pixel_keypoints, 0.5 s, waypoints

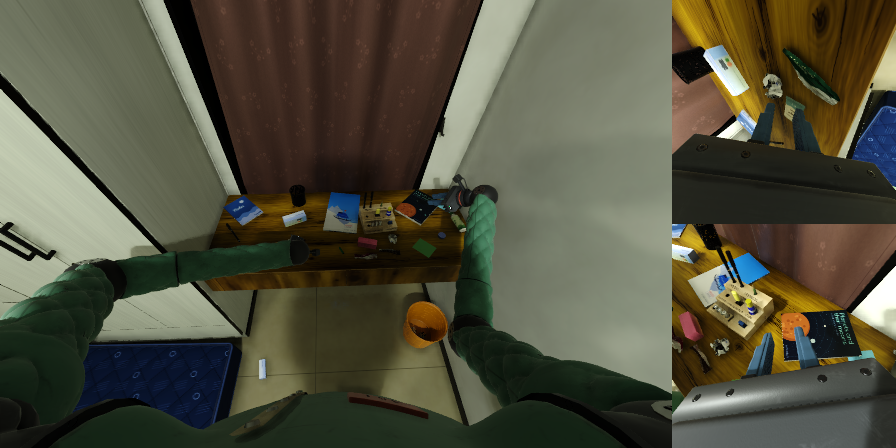R 423 -106 1050, -55 -4 84, 61 -70 37, 29. L -193 103 1020, -28 4 96, -31 94 -13, 26. Base. Camera 911, 0 -65 -76

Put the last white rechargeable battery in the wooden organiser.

R622460500 L422551478417553475425545480 B500500500
